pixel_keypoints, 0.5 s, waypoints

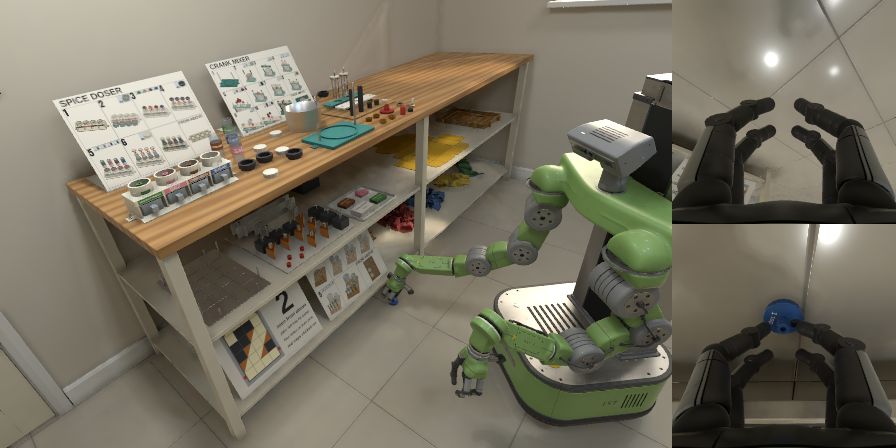R 262 346 1854, -17 68 71, -66 45 -60, 27, tips 19 -21 147, 18 22 147, -18 22 147, -18 -21 147. L 376 484 1144, -11 85 52, 6 53 -85, 20, tips 18 18 146, 18 -18 146, -18 -17 146, -18 17 146. Base. Camera 1333, -9 -84 -53

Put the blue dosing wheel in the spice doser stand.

R560585501555603499551609504t500506500i500495500m500494500r500504500 L636701500627747504623734497t500500500i500500500m500501500r500500500 B500500501
